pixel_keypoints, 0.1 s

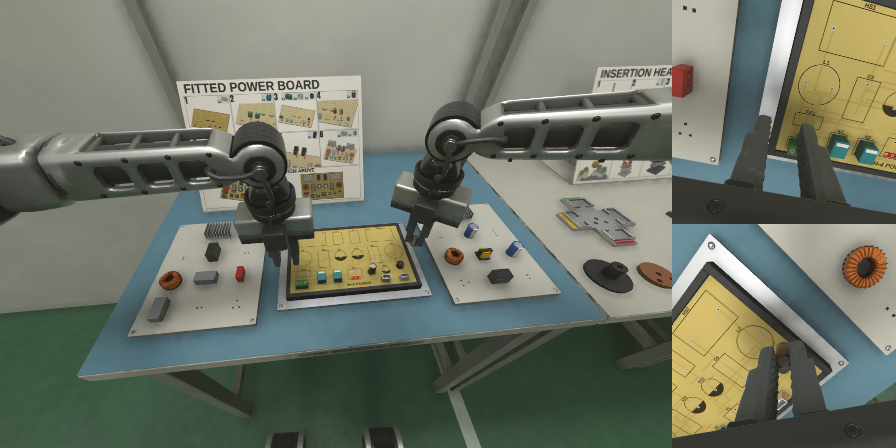R 153 25 464, 0 69 72, 88 34 -33, 11. L -90 62 440, 1 70 72, 99 -8 7, 22. Base. Head -2 46. Camera 429, 0 -70 -72

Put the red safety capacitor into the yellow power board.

R582451461561527459571528475 L405482512434552510411555509 B500500500
